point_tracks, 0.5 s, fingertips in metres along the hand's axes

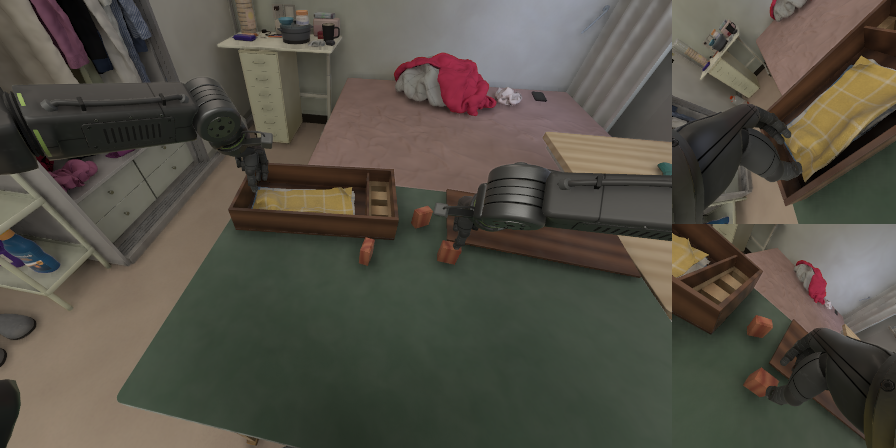R 235 21 536, 0 69 72, 27 -69 67, 21, tips 13 15 105, 13 62 105, 5 37 62, -9 33 55, -18 32 50. L -169 -93 598, -1 77 63, -8 63 -77, 35, tips 13 -16 105, 20 -63 105, 6 -63 106, -8 -34 56, -17 -33 50. Base. Camera 480, 0 -69 -72
0: (479.5, 184.7, 0.450)
1: (456.3, 241.6, 0.522)
2: (455.7, 226.3, 0.550)
3 thumb: (0.013, 0.015, 0.105)
4 index: (0.013, 0.062, 0.105)
5 middle: (0.005, 0.037, 0.062)
6 ring: (-0.009, 0.033, 0.055)
7 little: (-0.018, 0.032, 0.050)
10: (246.4, 124.5, 0.522)
11: (253.1, 186.6, 0.577)
12: (260.5, 173.8, 0.619)
13 thumb: (0.013, -0.016, 0.105)
14 index: (0.020, -0.063, 0.105)
15 middle: (0.006, -0.063, 0.106)
16 ring: (-0.008, -0.034, 0.056)
17 little: (-0.017, -0.033, 0.050)
base: (0.000, 0.000, 0.000)

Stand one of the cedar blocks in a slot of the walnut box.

0: (473.5, 197.3, 0.469)
1: (451.9, 250.5, 0.542)
2: (451.6, 235.3, 0.569)
3 thumb: (0.013, 0.016, 0.105)
4 index: (0.012, 0.062, 0.105)
6 ring: (-0.009, 0.034, 0.054)
7 little: (-0.017, 0.032, 0.050)
10: (246.4, 124.6, 0.522)
11: (253.0, 186.6, 0.577)
12: (260.5, 173.8, 0.619)
13 thumb: (0.013, -0.015, 0.105)
14 index: (0.020, -0.062, 0.105)
